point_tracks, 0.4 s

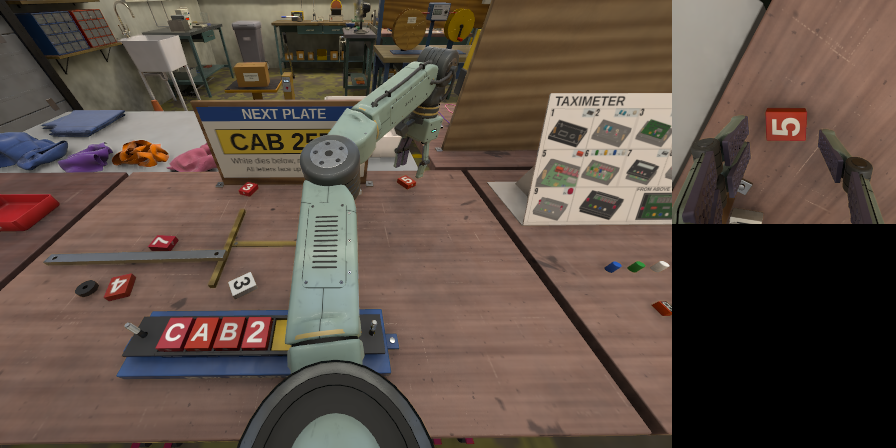R 218 -169 679, 0 71 71, 54 59 -59, 64. Base. Head 0 45. Camera 421, 0 -71 -71
0: (420.0, 124.1, 0.595)
1: (399.1, 159.2, 0.704)
2: (420.2, 172.0, 0.654)
base: (0.000, 0.000, 0.000)
head: (-0.002, 0.783)

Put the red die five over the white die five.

0: (417.7, 134.4, 0.610)
1: (397.6, 167.2, 0.720)
2: (418.1, 180.3, 0.670)
